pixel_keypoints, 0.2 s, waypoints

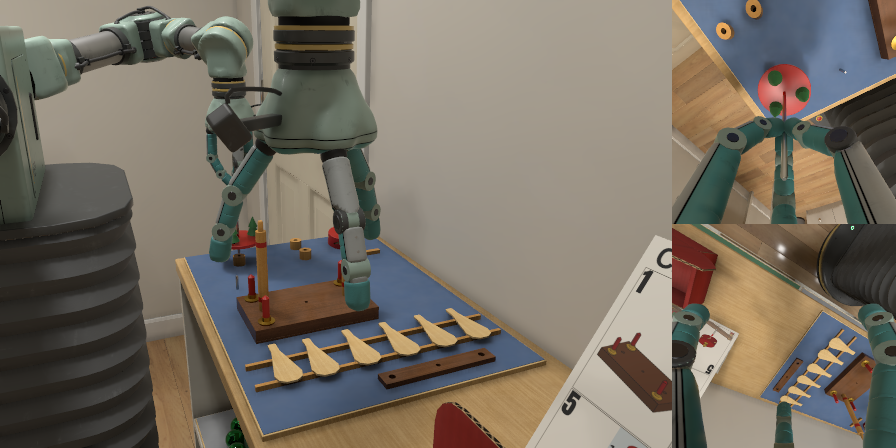R -17 23 476, 0 95 33, -39 -30 87, 142, tips 0 -82 147, 71 41 147, -71 41 147. L -189 -84 1063, 0 95 33, 39 30 -87, 0, tips 0 8 146, 7 -4 147, -7 -4 147. Base. Camera 447, 0 -95 -32

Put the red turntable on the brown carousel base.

R478322500520598500449496500 L398310473404412476402409472t500492496i489506493m511506493 B500500500
